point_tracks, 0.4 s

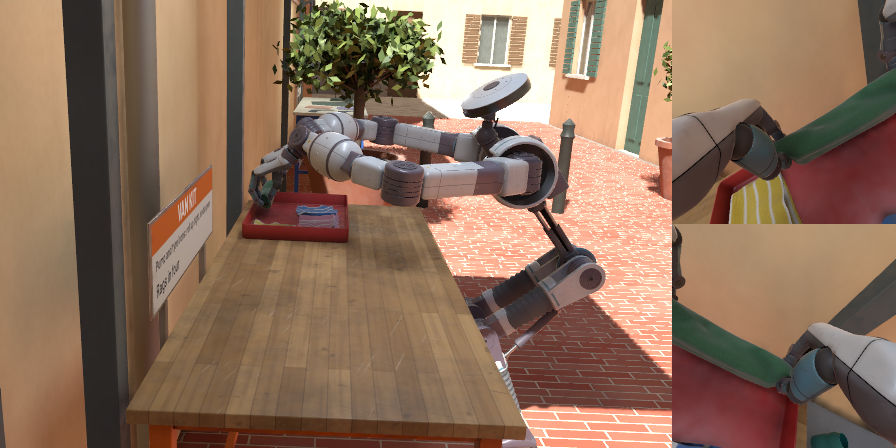R -243 -141 2555, -12 96 26, -99 -13 2, 0, tips 22 50 152, 29 71 154, 6 69 153. L -245 -81 2324, -12 96 24, 99 12 3, 0, tips 22 -51 151, 30 -71 154, 6 -67 153. Base. Camera 1459, 4 -97 -26
0: (273.7, 154.4, 2.524)
1: (273.3, 186.0, 2.555)
2: (268.1, 185.4, 2.555)
3: (0.022, 0.050, 0.152)
4: (0.029, 0.071, 0.154)
5: (0.006, 0.069, 0.153)
10: (266.9, 165.2, 2.295)
11: (266.5, 199.8, 2.324)
12: (260.7, 199.2, 2.324)
13: (0.022, -0.051, 0.151)
14: (0.030, -0.071, 0.154)
15: (0.006, -0.067, 0.153)
base: (0.000, 0.000, 0.000)

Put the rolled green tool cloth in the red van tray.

0: (274.1, 158.1, 2.529)
1: (274.4, 189.7, 2.559)
2: (269.2, 189.1, 2.560)
3: (0.025, 0.072, 0.142)
4: (0.029, 0.057, 0.148)
5: (0.006, 0.063, 0.150)
10: (267.6, 169.4, 2.299)
11: (267.8, 204.0, 2.329)
12: (262.0, 203.4, 2.328)
13: (0.024, -0.071, 0.143)
14: (0.029, -0.055, 0.148)
15: (0.006, -0.062, 0.150)
